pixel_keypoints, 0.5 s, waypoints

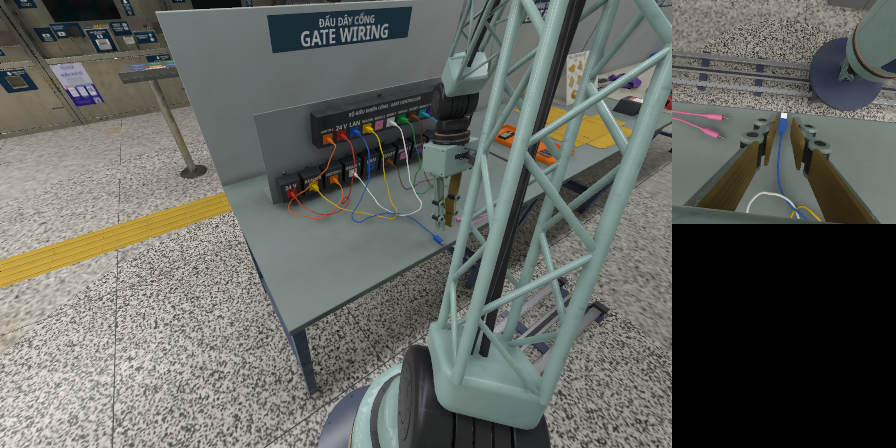R 334 -11 783, 14 86 49, -88 33 -34, 24. Base. Head -29 44. Camera 630, 0 -71 -70

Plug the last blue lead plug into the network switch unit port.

R601462565605508559594515560 B500500500
